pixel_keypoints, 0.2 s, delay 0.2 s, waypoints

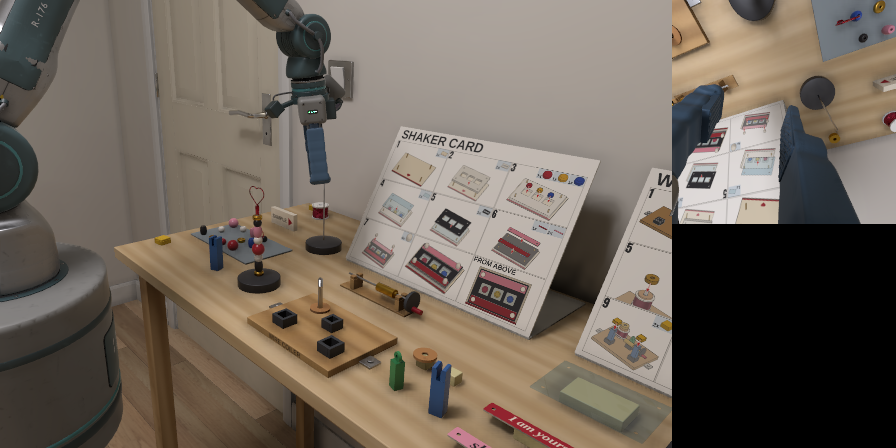R -35 -102 1080, 9 93 36, -10 -35 93, 60. Base. Camera 1245, 2 -95 -32

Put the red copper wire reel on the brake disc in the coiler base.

R470317606487405616469393600 B500500500
